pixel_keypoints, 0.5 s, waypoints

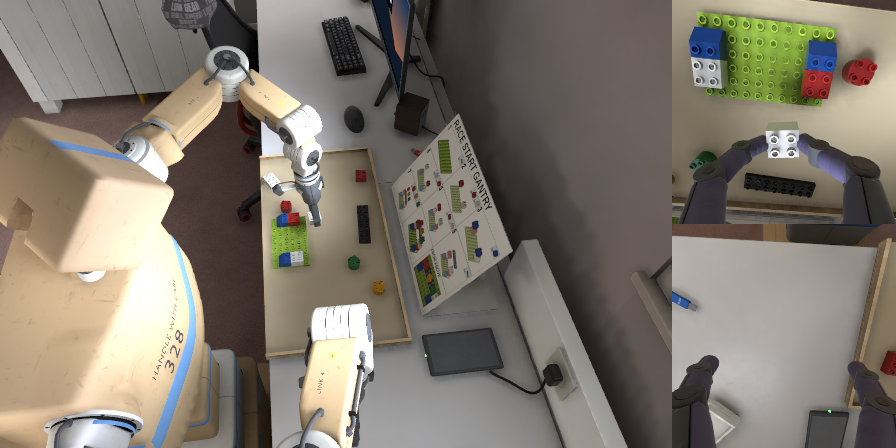R 24 332 947, 0 60 80, -12 -79 60, 126, tips 0 -74 146, 0 74 147. L -57 -25 1303, 7 59 81, -25 -77 58, 25, tips 0 20 145, 0 -21 146. Base. Camera 1110, -1 -60 -80

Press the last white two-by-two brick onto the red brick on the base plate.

R513726500517819500507704500 L450432523455470518456483524t500474487i500539479
